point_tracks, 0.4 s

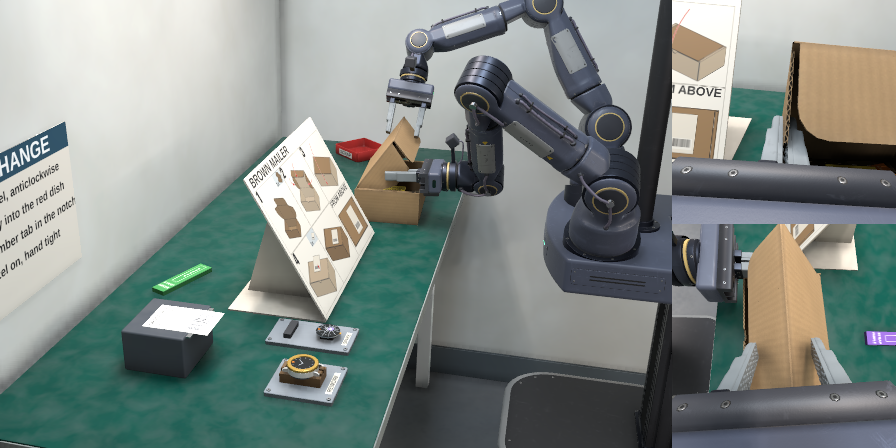R 163 -228 2061, -20 96 -19, -98 -18 12, 58. L 126 -113 1952, -98 -3 22, 21 -37 90, 2. Base. Camera 766, 0 -92 -39
0: (410.9, 83.7, 2.084)
1: (417.6, 132.2, 2.057)
2: (386.1, 126.8, 2.066)
10: (441.7, 175.0, 1.926)
11: (390.2, 172.5, 1.962)
12: (388.7, 175.5, 1.942)
base: (0.000, 0.000, 0.000)

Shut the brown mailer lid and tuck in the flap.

0: (403.8, 85.1, 2.088)
1: (414.9, 132.3, 2.057)
2: (383.3, 130.4, 2.070)
10: (442.0, 175.3, 1.926)
11: (390.6, 172.3, 1.961)
12: (389.2, 175.1, 1.943)
